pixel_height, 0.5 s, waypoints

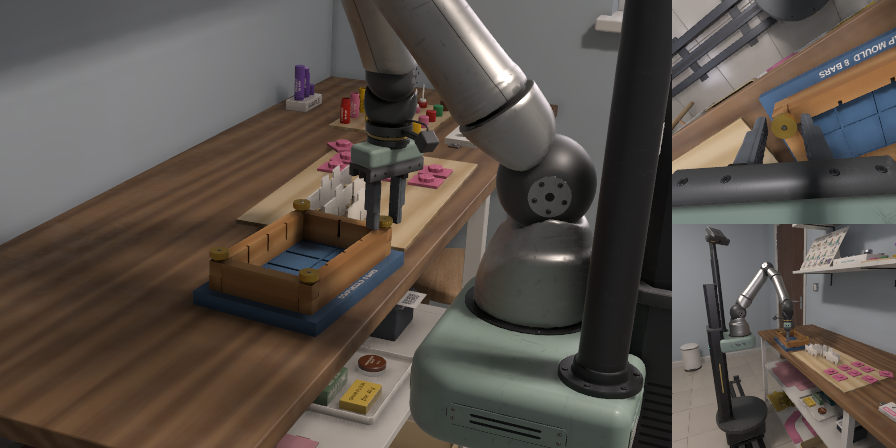R 94 558 1496, 0 100 0, -75 0 -66, 36. Base. Camera 639, 1 36 93, 100 -4 0

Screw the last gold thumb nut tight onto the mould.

R383216082500371500500 B500500500
